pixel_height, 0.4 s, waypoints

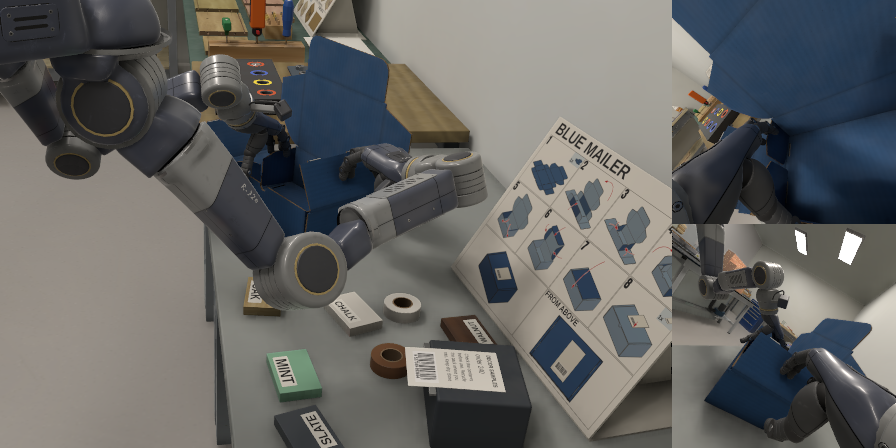R 75 542 1183, -33 82 46, -47 -57 67, 66, tips 15 6 124, 23 87 125, 7 88 126, -10 40 66, -21 40 59. L -95 582 1347, 3 100 7, -43 7 -90, 96, tips 14 31 112, 21 -121 115, 4 -131 109, -13 -118 114, -28 -113 96. Base. Camera 649, 3 45 89, 100 -7 0

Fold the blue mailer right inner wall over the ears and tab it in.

R344191094514498510501t500500500i501501500m500500500r500500500l500500499 L264172062497500502500t500499501i500500500m499506503r500500500l500498497 B500500500
